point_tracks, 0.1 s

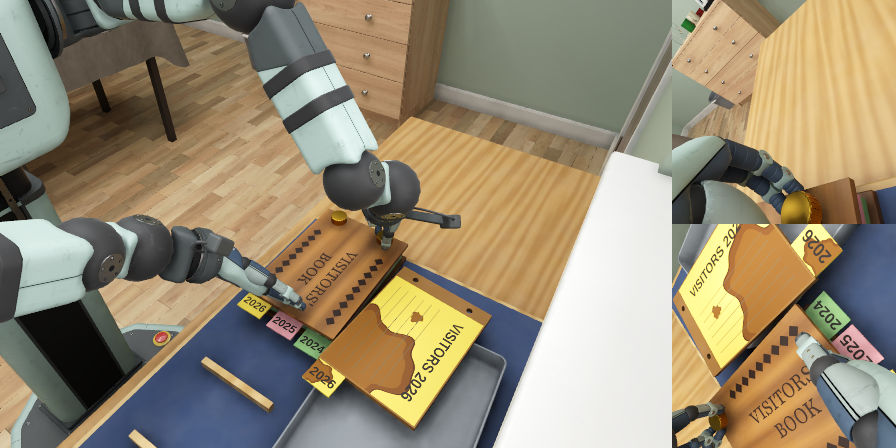R -57 33 625, 71 -45 54, 21 87 45, 25, tips 46 87 62, 22 121 81, 4 128 87, -14 119 85. L 78 20 752, -2 73 68, -1 68 -73, 20, tips 14 -23 104, 20 -57 105, 5 -55 105, -8 -34 52. Base. Camera 595, 1 -73 -68
0: (217.2, 295.0, 0.560)
1: (288.3, 233.2, 0.615)
2: (296.7, 261.2, 0.635)
3: (0.046, 0.087, 0.062)
4: (0.022, 0.121, 0.081)
5: (0.004, 0.128, 0.087)
6: (-0.014, 0.119, 0.085)
10: (390.2, 176.8, 0.670)
11: (383.8, 244.4, 0.738)
12: (382.2, 227.0, 0.767)
13: (0.014, -0.023, 0.104)
14: (0.020, -0.057, 0.105)
15: (0.005, -0.055, 0.105)
16: (-0.008, -0.034, 0.052)
base: (0.000, 0.000, 0.000)

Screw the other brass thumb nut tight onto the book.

0: (217.2, 296.2, 0.563)
1: (287.9, 234.0, 0.617)
2: (296.5, 263.2, 0.638)
3: (0.047, 0.087, 0.062)
4: (0.022, 0.122, 0.080)
5: (0.000, 0.134, 0.079)
6: (-0.014, 0.121, 0.082)
10: (388.8, 175.7, 0.672)
11: (379.1, 239.5, 0.745)
12: (385.7, 230.0, 0.762)
13: (0.014, -0.034, 0.101)
14: (0.019, -0.050, 0.103)
15: (0.005, -0.051, 0.103)
16: (-0.008, -0.034, 0.051)
